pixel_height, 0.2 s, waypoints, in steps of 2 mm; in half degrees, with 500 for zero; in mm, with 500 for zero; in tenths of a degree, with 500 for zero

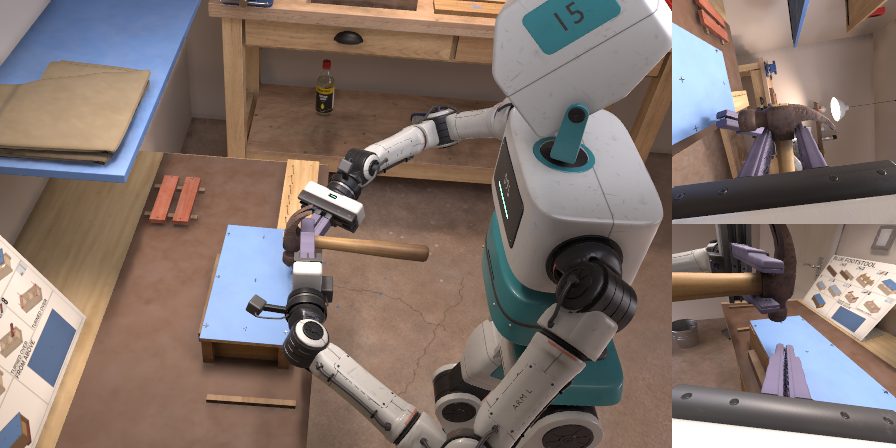R -21 1006 1023, -51 34 -79, -84 0 54, 3. L 3 912 1001, -2 0 100, 0 -100 0, 33. Base. Camera 1974, 4 66 75, 100 -6 0

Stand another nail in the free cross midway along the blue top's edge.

R294268482500500500501 L306232532500500500468 B500500500
